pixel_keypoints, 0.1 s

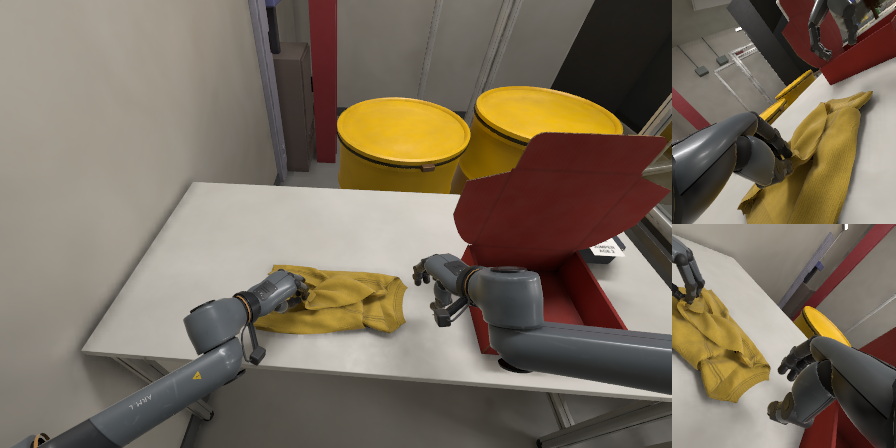R 193 142 619, -2 62 78, -25 -76 60, 41, tips 17 18 124, 26 76 125, 6 76 125, -15 76 121. L -88 174 690, 28 40 87, -57 80 -18, 0, tips 17 -44 122, 24 -58 124, 6 -56 124, -13 -53 121. Base. Head 7 46. Camera 669, 0 -70 -72

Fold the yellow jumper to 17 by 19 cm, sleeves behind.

R609555500598622497584578503t500500500i500500500m500500500r500500500 L437595503t502488495i499510496m500503499r500500500 B500500500
